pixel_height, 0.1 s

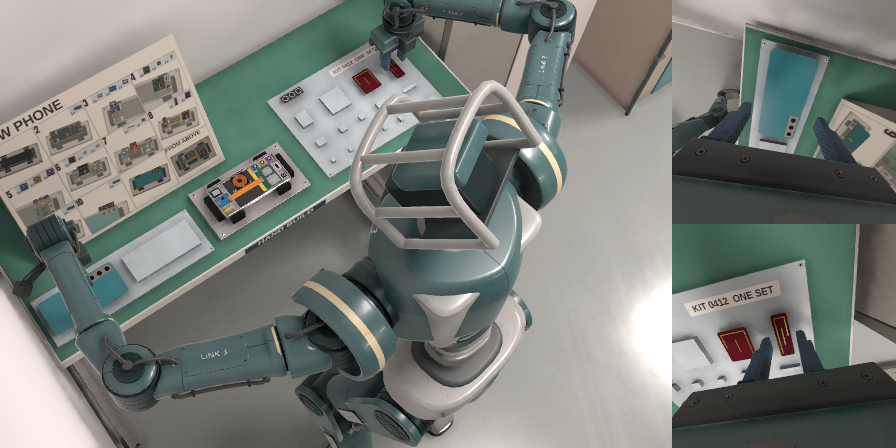R 186 1692 1233, 1 100 0, 80 0 60, 34. L -423 1648 677, 0 100 0, -59 0 80, 88. Base. Camera 1725, 3 90 44, 100 -4 0

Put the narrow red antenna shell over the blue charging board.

R392059030500500500500 L074284076
